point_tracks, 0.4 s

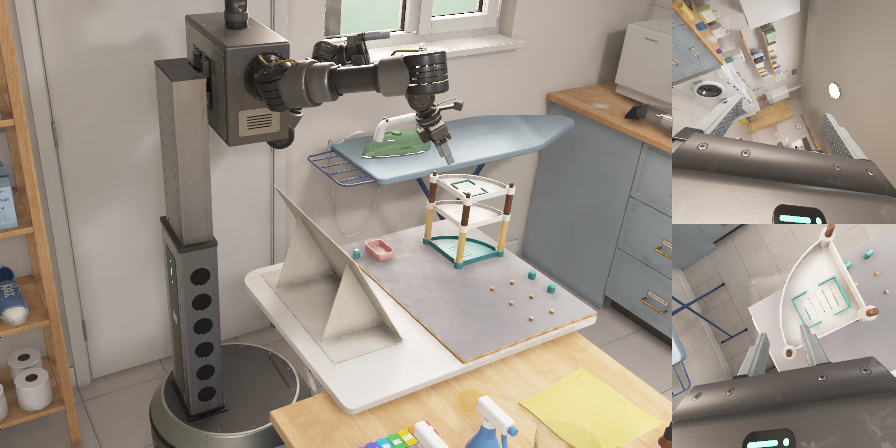R 307 -189 2066, 42 73 53, 25 47 -85, 44. L 162 -521 2219, 96 -4 -27, -25 -52 -82, 110. Base. Camera 2010, 4 -87 -48
0: (429.9, 120.3, 2.002)
1: (441.0, 150.6, 2.093)
2: (449.5, 159.5, 2.039)
10: (350.2, 52.9, 2.251)
11: (384.8, 33.1, 2.166)
12: (393.0, 64.0, 2.272)
base: (0.000, 0.000, 0.000)

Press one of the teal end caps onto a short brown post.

0: (408.1, 152.8, 1.996)
1: (416.6, 178.6, 2.098)
2: (429.9, 187.6, 2.050)
10: (350.5, 52.9, 2.250)
11: (385.2, 33.2, 2.165)
12: (393.4, 64.1, 2.271)
